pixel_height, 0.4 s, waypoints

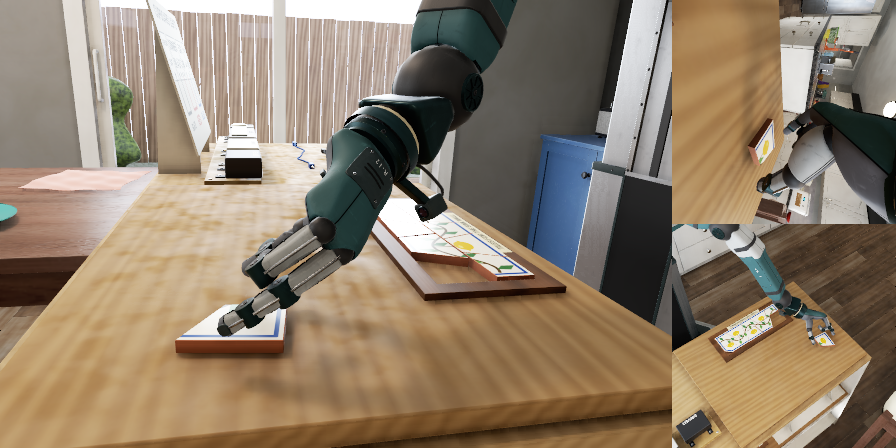R -60 150 326, -78 63 -2, 3 0 -100, 53, tips 15 0 124, 16 94 126, 6 44 74. Camera 203, 1 29 96, 100 -3 0

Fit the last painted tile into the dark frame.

R247294047500500500496t500506500i500497499m500500500
